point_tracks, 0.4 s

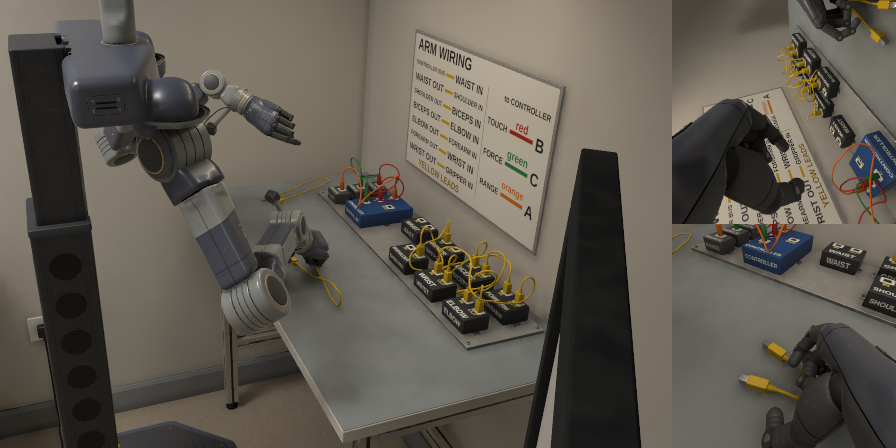R -89 83 1691, -35 56 75, 80 -23 55, 30, tips 16 15 111, 16 77 109, 6 43 74, -10 40 66, -21 39 59. L -110 -217 1797, 76 36 54, -39 -41 82, 20, tips 15 -23 124, 15 -71 126, 6 -44 74, -10 -41 66, -21 -39 60. Base. Camera 1637, 3 -90 -43
0: (314.3, 230.0, 1.601)
1: (288.8, 260.2, 1.677)
2: (306.3, 254.9, 1.705)
3: (0.016, 0.015, 0.111)
4: (0.016, 0.077, 0.109)
5: (0.006, 0.043, 0.074)
6: (-0.010, 0.040, 0.066)
7: (-0.021, 0.039, 0.059)
10: (252.6, 117.0, 1.732)
11: (288.9, 135.3, 1.813)
12: (294.2, 140.2, 1.781)
13: (0.015, -0.023, 0.124)
14: (0.015, -0.071, 0.126)
15: (0.006, -0.044, 0.074)
16: (-0.010, -0.041, 0.066)
17: (-0.021, -0.039, 0.060)
base: (0.000, 0.000, 0.000)

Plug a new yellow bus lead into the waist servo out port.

0: (315.9, 230.7, 1.600)
1: (291.5, 260.5, 1.678)
2: (306.3, 255.9, 1.702)
3: (0.016, 0.020, 0.106)
4: (0.016, 0.073, 0.107)
5: (0.006, 0.044, 0.074)
6: (-0.010, 0.040, 0.065)
7: (-0.021, 0.039, 0.060)
10: (252.3, 116.9, 1.733)
11: (288.6, 135.2, 1.814)
12: (294.0, 140.1, 1.781)
14: (0.015, -0.071, 0.125)
